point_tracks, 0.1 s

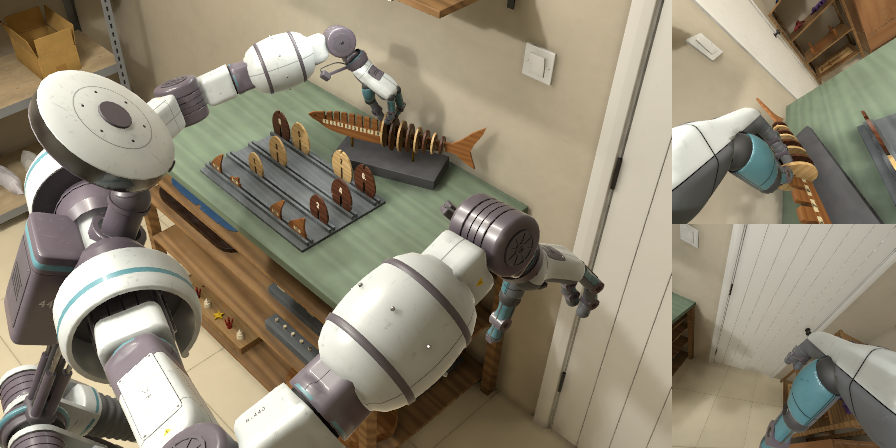R 293 134 1123, 3 76 65, 91 -29 29, 119, tips 21 -14 152, 30 130 154, 6 130 155. L 138 -302 2154, 17 63 76, -88 -25 40, 1, tips 22 -47 153, 30 -68 154, 6 -68 155. Base. Camera 1360, -3 -76 -65
0: (548.6, 255.0, 1.045)
1: (495.5, 330.7, 1.103)
2: (575.1, 299.9, 1.144)
3: (0.021, -0.014, 0.152)
4: (0.030, 0.130, 0.154)
5: (0.006, 0.130, 0.155)
10: (378.8, 82.3, 2.062)
11: (380.8, 114.4, 2.158)
12: (387.6, 115.8, 2.150)
13: (0.022, -0.047, 0.153)
14: (0.030, -0.068, 0.154)
15: (0.006, -0.068, 0.155)
base: (0.000, 0.000, 0.000)

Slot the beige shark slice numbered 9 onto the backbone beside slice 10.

0: (548.6, 255.1, 1.045)
1: (495.5, 330.7, 1.103)
2: (575.0, 299.9, 1.144)
10: (378.8, 82.6, 2.063)
11: (380.7, 114.7, 2.159)
12: (387.6, 116.2, 2.150)
13: (0.022, -0.046, 0.153)
14: (0.030, -0.069, 0.154)
15: (0.006, -0.069, 0.155)
